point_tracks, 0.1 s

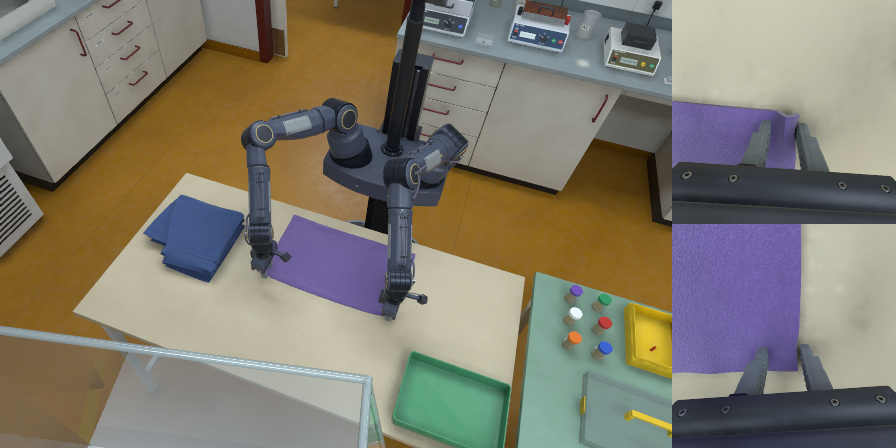R -244 162 1658, -3 59 81, -34 75 -56, 35. L 180 298 1572, -3 60 80, -34 75 -57, 28. Base. Camera 1410, 5 -63 -77
0: (262.7, 250.5, 1.561)
1: (269.3, 262.7, 1.674)
2: (262.6, 275.4, 1.643)
10: (393.4, 295.3, 1.475)
11: (386.8, 318.5, 1.558)
12: (390.8, 306.1, 1.585)
base: (0.000, 0.000, 0.000)

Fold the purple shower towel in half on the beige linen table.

0: (262.9, 250.9, 1.564)
1: (269.4, 263.3, 1.676)
2: (262.8, 275.9, 1.645)
10: (393.0, 295.9, 1.477)
11: (386.1, 320.2, 1.557)
12: (390.8, 305.5, 1.589)
